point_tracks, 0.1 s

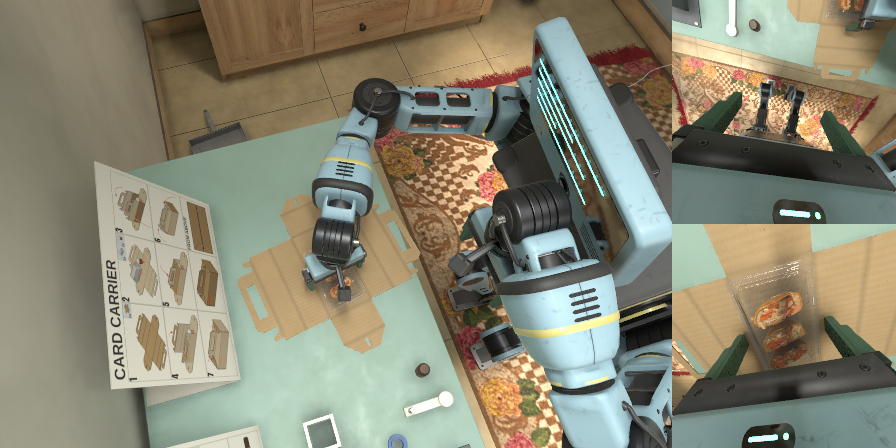R -3 110 1034, 1 40 92, -90 41 -17, 107. L 239 71 766, 0 41 91, -29 -87 39, 110. Base. Camera 1016, 0 -41 -91
0: (333.2, 254.3, 0.924)
1: (359.1, 260.7, 1.045)
2: (307.8, 285.1, 1.023)
10: (505.5, 238.4, 0.657)
11: (464.9, 231.6, 0.792)
12: (498.1, 303.6, 0.741)
base: (0.000, 0.000, 0.000)

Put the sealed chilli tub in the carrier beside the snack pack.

0: (332.9, 247.1, 0.887)
1: (360.0, 254.3, 1.008)
2: (306.8, 279.5, 0.986)
10: (505.7, 238.4, 0.657)
11: (465.1, 231.6, 0.792)
12: (498.3, 303.7, 0.741)
